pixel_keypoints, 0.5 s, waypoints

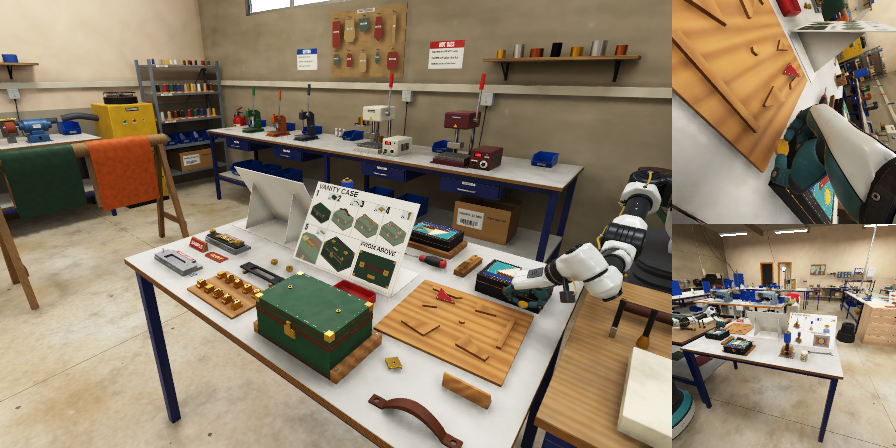R 521 224 1045, 17 76 62, -85 -20 48, 12, tips 17 28 107, 17 64 108, 7 45 63, -10 42 56, -22 41 51. Base. Camera 1457, 0 -93 -37

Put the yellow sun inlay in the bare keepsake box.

R670521556668567556660565549t500506497i501492497m500500500r499500500l500500500 B500500500
